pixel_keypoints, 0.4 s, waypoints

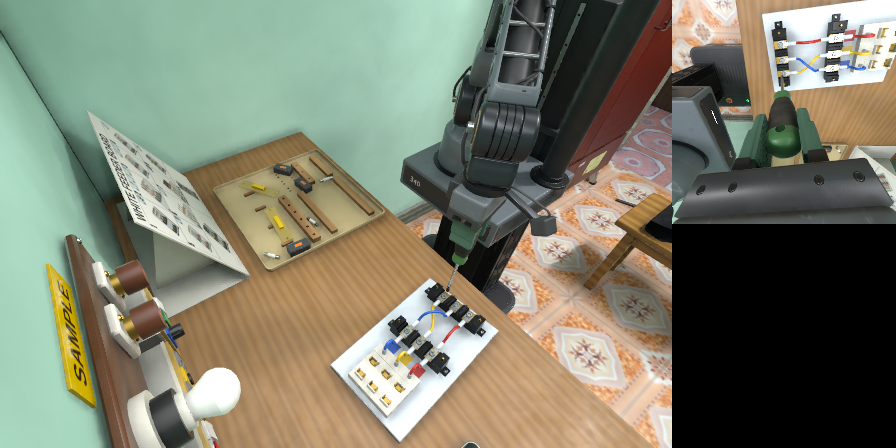R 221 13 623, 0 71 70, -69 51 -51, 31. Base. Camera 1484, 0 -70 -72

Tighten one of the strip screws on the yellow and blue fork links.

R649425496627497500633524495 B500500500
